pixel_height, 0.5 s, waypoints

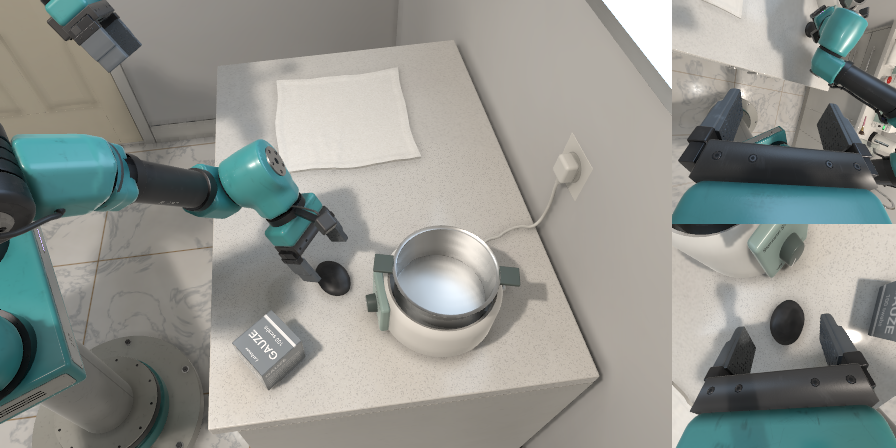R -53 732 461, 50 82 -29, -50 1 -86, 81. L -355 469 676, 55 79 -28, 16 -43 -89, 94. Camera 806, -3 81 58, 100 4 0

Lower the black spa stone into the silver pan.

R338276022500500500500
